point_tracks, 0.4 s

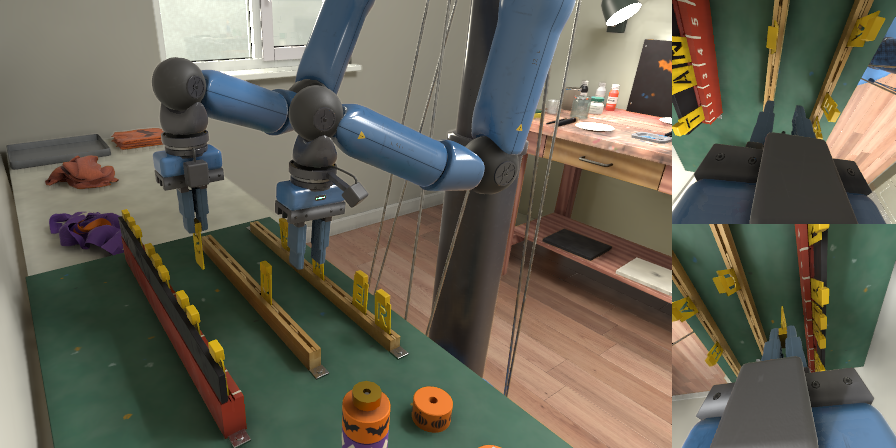R -233 -2 801, -2 91 42, -83 22 -51, 11. L -45 51 758, -8 91 40, 83 -17 54, 29. Base. Camera 515, 1 -91 -42
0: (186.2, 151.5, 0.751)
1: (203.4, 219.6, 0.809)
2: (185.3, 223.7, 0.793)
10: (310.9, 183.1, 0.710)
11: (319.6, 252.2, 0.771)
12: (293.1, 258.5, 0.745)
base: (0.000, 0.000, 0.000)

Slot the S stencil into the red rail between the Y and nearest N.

0: (172.3, 173.5, 0.683)
1: (189.5, 246.6, 0.739)
2: (176.5, 250.0, 0.729)
10: (370.1, 196.1, 0.706)
11: (376.7, 264.4, 0.767)
12: (352.0, 271.9, 0.741)
